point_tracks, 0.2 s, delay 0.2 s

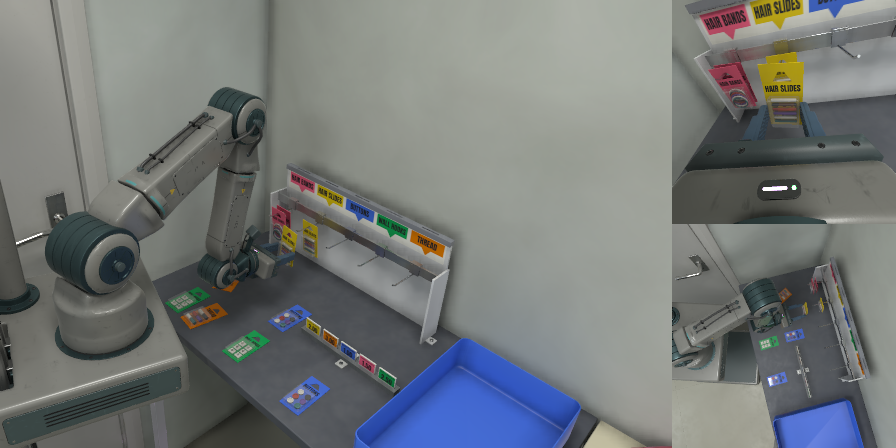R -137 71 1422, 57 -14 81, 77 44 -47, 44. Base. Camera 906, 8 -86 -50
0: (248.8, 260.0, 1.325)
1: (272.4, 245.0, 1.437)
2: (290.6, 256.7, 1.407)
base: (0.000, 0.000, 0.000)

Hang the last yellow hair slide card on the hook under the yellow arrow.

0: (253.1, 258.4, 1.339)
1: (276.3, 243.3, 1.450)
2: (294.5, 252.4, 1.419)
